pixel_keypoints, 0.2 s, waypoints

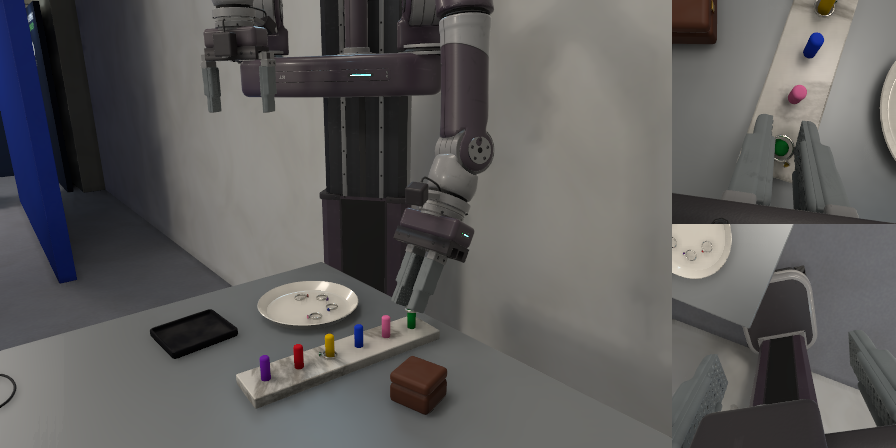R -162 -204 865, 3 96 29, -94 -7 32, 94. L 103 105 704, -35 93 -5, -65 -21 73, 19. Camera 366, -3 -96 -29

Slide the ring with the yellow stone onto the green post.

R399210500435321500376322500 L601496502564611498581622506
